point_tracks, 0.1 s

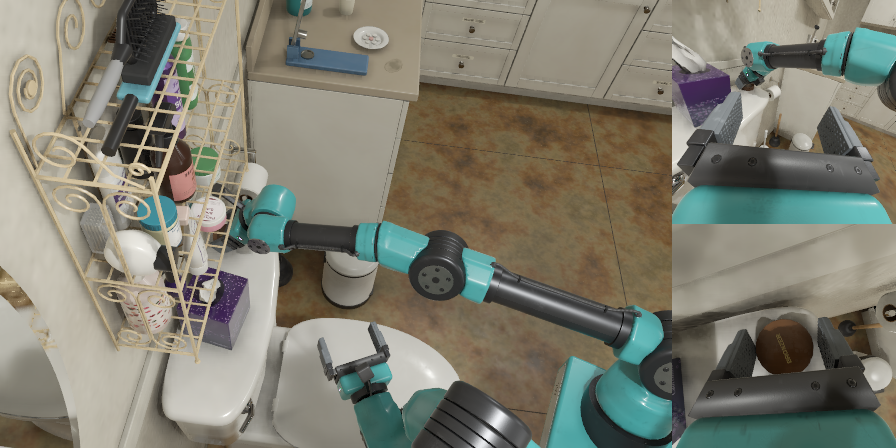R -266 20 1478, -70 30 65, 21 -78 58, 76. L 23 218 1179, -34 -83 44, 93 -24 26, 94. Camera 1560, 8 -59 -81
0: (254.4, 216.2, 1.399)
1: (217.2, 247.7, 1.450)
2: (230.0, 215.9, 1.506)
10: (370.2, 397.8, 1.126)
11: (374.6, 329.0, 1.194)
12: (319.0, 346.5, 1.164)

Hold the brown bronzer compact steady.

0: (254.4, 216.3, 1.399)
1: (217.5, 246.7, 1.452)
2: (229.6, 216.9, 1.504)
10: (370.3, 397.7, 1.126)
11: (374.7, 329.0, 1.194)
12: (319.1, 346.5, 1.165)
